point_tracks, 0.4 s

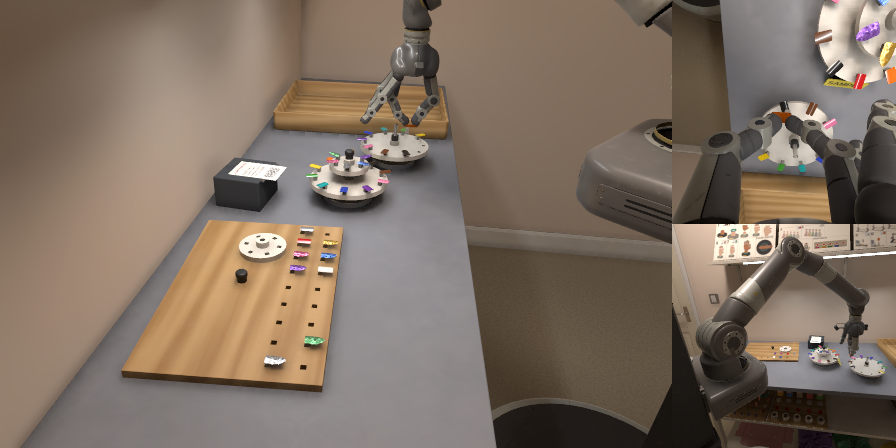R 182 -263 1292, -1 87 50, -100 -5 6, 3, tips 0 -15 176, 30 110 169, 0 12 179, -30 101 174. Base. Camera 580, 2 -87 -50
0: (413.4, 65.6, 1.232)
1: (414.0, 115.6, 1.291)
2: (404.6, 115.3, 1.293)
3: (0.000, -0.015, 0.176)
4: (0.030, 0.110, 0.169)
5: (0.000, 0.012, 0.179)
6: (-0.030, 0.101, 0.174)
base: (0.000, 0.000, 0.000)

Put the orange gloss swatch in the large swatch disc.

0: (426.9, 73.3, 1.325)
1: (427.6, 119.5, 1.384)
2: (419.9, 119.4, 1.386)
3: (0.000, -0.009, 0.174)
4: (0.030, 0.111, 0.168)
5: (0.000, 0.004, 0.176)
